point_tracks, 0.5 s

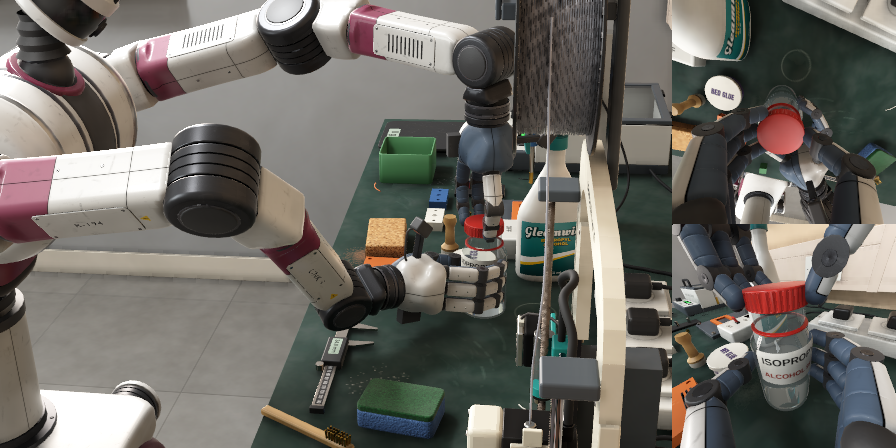R 204 67 1475, 86 -11 50, 50 33 -80, 56, tips 0 -38 145, 23 35 146, 0 36 147, -23 36 146. L 207 -4 1445, 4 91 40, 8 40 -91, 46, tips 0 29 144, 23 -26 145, 0 -35 146, -23 -26 146. Camera 1496, -4 -91 -41
0: (408.8, 282.2, 1.415)
1: (462.6, 260.9, 1.505)
2: (495.5, 280.5, 1.444)
3: (0.000, -0.038, 0.145)
4: (0.023, 0.035, 0.146)
5: (0.000, 0.036, 0.147)
6: (-0.023, 0.036, 0.146)
10: (485.6, 138.7, 1.396)
11: (489.3, 230.2, 1.415)
12: (479.1, 211.1, 1.475)
13: (0.000, 0.029, 0.144)
14: (0.023, -0.026, 0.145)
15: (0.000, -0.035, 0.146)
16: (-0.023, -0.026, 0.146)

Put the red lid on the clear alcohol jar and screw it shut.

0: (408.7, 282.3, 1.415)
1: (465.6, 262.7, 1.499)
2: (492.2, 278.6, 1.450)
3: (0.000, -0.008, 0.137)
4: (0.023, 0.019, 0.144)
5: (0.000, 0.019, 0.144)
6: (-0.023, 0.018, 0.143)
10: (485.5, 147.4, 1.402)
11: (488.0, 236.2, 1.427)
12: (480.1, 221.3, 1.474)
13: (0.000, 0.003, 0.134)
14: (0.023, -0.016, 0.143)
15: (0.000, -0.010, 0.141)
16: (-0.023, -0.014, 0.143)
